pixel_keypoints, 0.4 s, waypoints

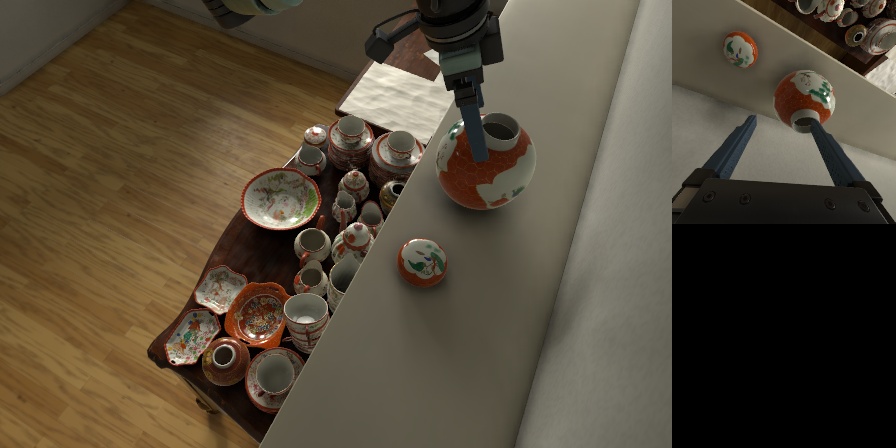R 178 -125 582, 39 53 75, 11 -84 54, 80. Camera 1191, 4 -54 -84

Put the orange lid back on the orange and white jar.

R565335463602488456602392461
